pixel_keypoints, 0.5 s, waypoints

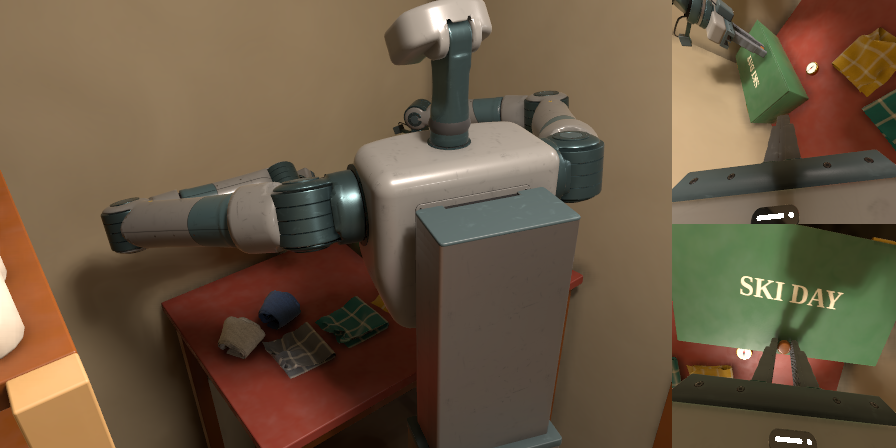R 251 -79 1750, 9 85 51, 86 -33 40, 24. L -9 -30 1550, 42 26 87, 24 89 -38, 0. Base. Camera 980, -7 -86 -50

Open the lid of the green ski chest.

R581394496577452498587446496 L477459503499483503497473503 B500500500
